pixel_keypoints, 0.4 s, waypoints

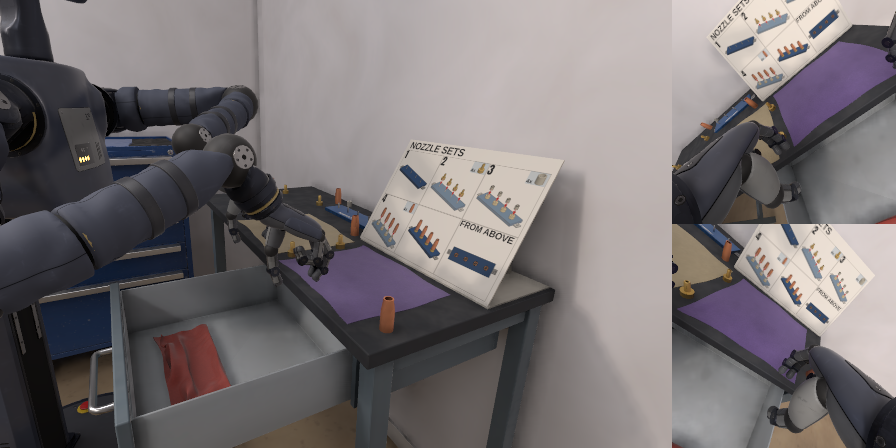R -66 85 639, -3 96 29, 88 -11 46, 50, tips 15 15 124, 24 79 125, 6 79 125, -10 40 66, -22 39 60. L -182 23 826, -3 95 30, -87 12 -49, 50, tips 15 -15 124, 23 -79 125, 6 -80 125, -10 -40 66, -21 -39 60. Base. Camera 1147, 3 -95 -30

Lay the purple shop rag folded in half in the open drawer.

R548467578529569577557559572t500500500i500500500r500500499l501500499 L485432562470512559499505560t500501500i500500500m500500500r500500500l500500500 B500500500
